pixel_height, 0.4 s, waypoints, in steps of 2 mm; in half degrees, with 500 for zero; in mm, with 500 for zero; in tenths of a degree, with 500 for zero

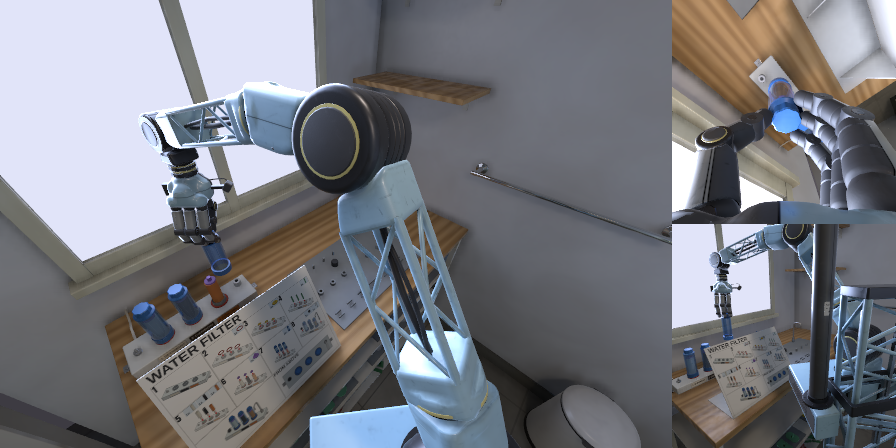R -360 474 531, 1 100 -9, 3 -9 -100, 34, tips 0 -27 175, 30 21 177, 0 31 179, -30 21 177. Base. Camera 1637, 0 64 77, 100 0 0

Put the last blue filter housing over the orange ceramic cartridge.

R183239578499426501485t500508497i500500500m500486496r500500500 B500500500
